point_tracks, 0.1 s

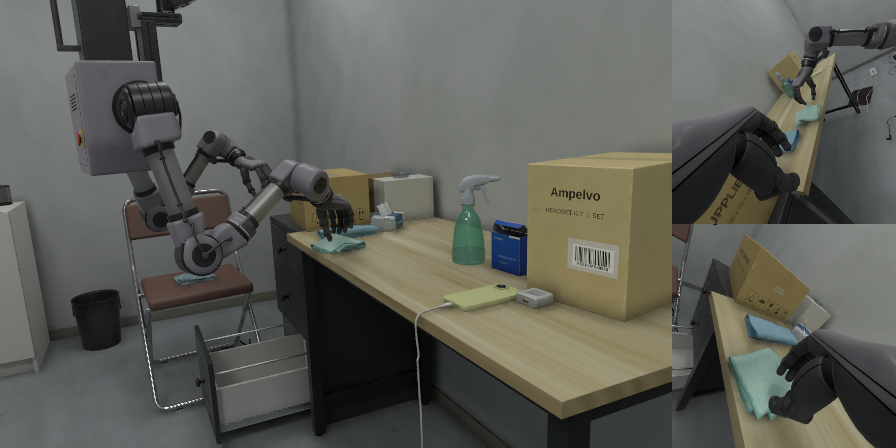R -9 25 1428, 15 90 40, 37 -43 82, 30, tips 15 24 124, 22 69 125, 5 69 125, -13 70 122, -33 70 109. L -252 -107 1688, 32 95 2, -79 25 56, 32, tips 15 -23 124, 23 -70 126, 5 -70 125, -13 -71 122, -33 -71 109. Base. Camera 1108, -6 -98 -19
0: (325.0, 192.1, 1.380)
1: (328.4, 235.8, 1.408)
2: (335.0, 227.9, 1.449)
3: (0.015, 0.024, 0.124)
4: (0.022, 0.069, 0.125)
5: (0.005, 0.069, 0.125)
6: (-0.013, 0.070, 0.122)
7: (-0.033, 0.070, 0.109)
10: (247.3, 156.3, 1.686)
11: (253.4, 193.0, 1.703)
12: (264.4, 188.5, 1.673)
13: (0.015, -0.023, 0.124)
14: (0.023, -0.070, 0.126)
15: (0.005, -0.070, 0.125)
16: (-0.013, -0.071, 0.122)
17: (-0.033, -0.071, 0.109)
base: (0.000, 0.000, 0.000)

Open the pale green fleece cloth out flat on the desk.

0: (326.1, 200.9, 1.388)
1: (329.9, 243.9, 1.418)
2: (336.0, 235.5, 1.459)
10: (247.4, 156.2, 1.686)
11: (253.5, 192.9, 1.703)
12: (264.6, 188.4, 1.673)
